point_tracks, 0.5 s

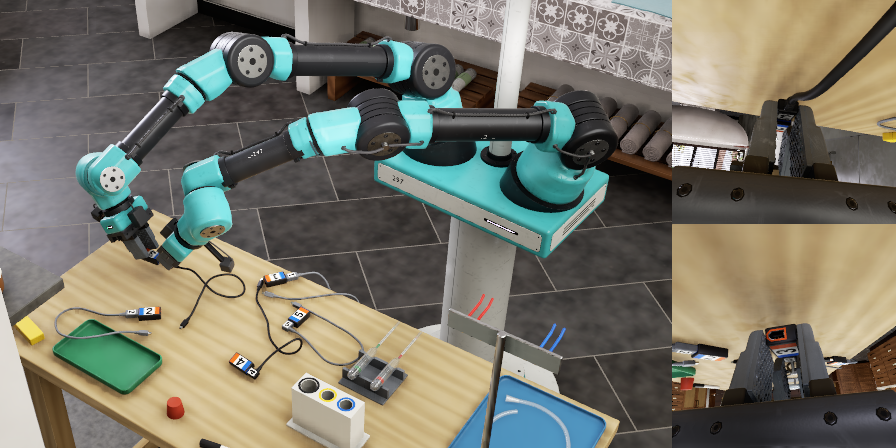R -406 52 2069, 43 83 36, 46 -55 70, 24. L -351 70 2043, -53 47 70, -45 54 -71, 15. Camera 1362, 0 -79 -61
0: (115.0, 200.4, 2.026)
1: (137.7, 253.4, 2.053)
2: (150.1, 241.8, 2.084)
10: (192.3, 229.7, 1.959)
11: (163.2, 261.3, 2.031)
12: (172.7, 251.9, 2.056)

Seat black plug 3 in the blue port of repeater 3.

0: (116.7, 202.2, 2.025)
1: (143.7, 251.6, 2.060)
2: (149.2, 246.3, 2.074)
10: (189.2, 228.0, 1.965)
11: (160.9, 256.3, 2.041)
12: (166.4, 250.9, 2.056)
